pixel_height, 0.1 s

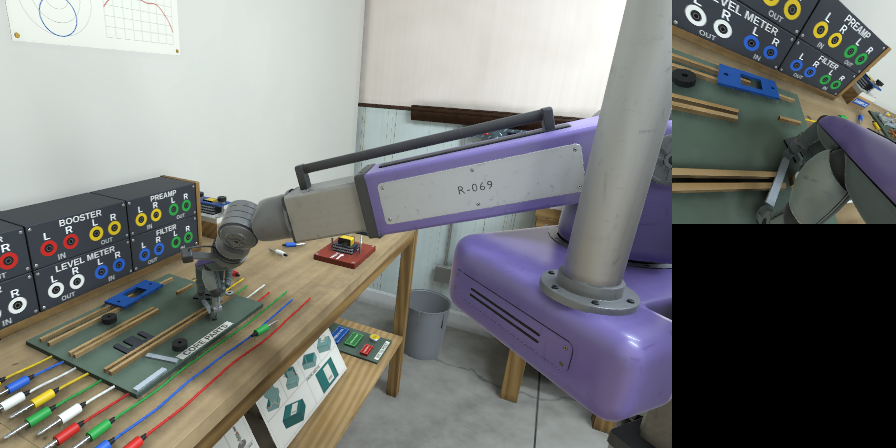R -234 442 769, -7 100 -5, -54 0 84, 36, tips 15 9 122, 15 85 122, 7 37 86, -8 32 78, -18 32 70. Base. Camera 466, 2 32 95, 100 -5 0

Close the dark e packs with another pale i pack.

R207304022500500500492t500502500i500489500m500499500r500500500l500500500 B500500500
